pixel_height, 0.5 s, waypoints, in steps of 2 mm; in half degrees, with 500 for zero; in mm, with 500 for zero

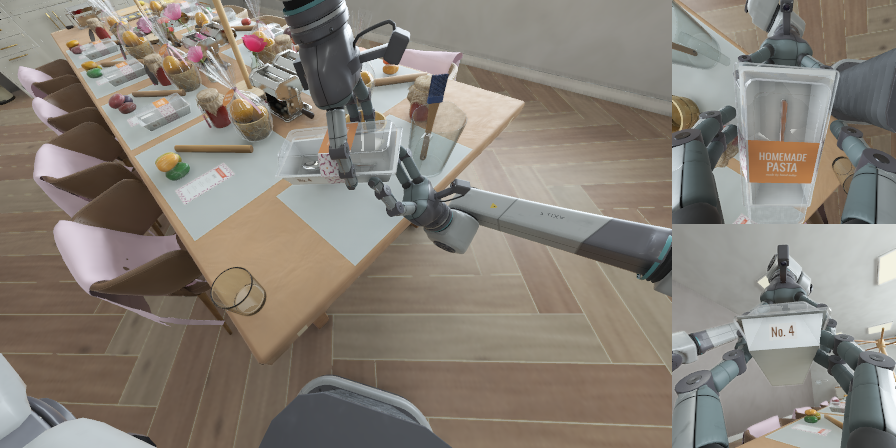R 46 253 277, -67 -73 13, 22 -2 98, 66, tips 0 -42 145, 12 43 147, -12 39 147. L 11 226 285, 23 97 -3, -22 2 -97, 104, tips 0 61 146, 12 -60 147, -12 -59 147. Camera 1212, -8 83 55, 100 10 0

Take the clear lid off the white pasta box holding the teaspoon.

R379164479500500500485t500519497i500486499m500483498 L337147494503499494501t500500500i500500500m500500500
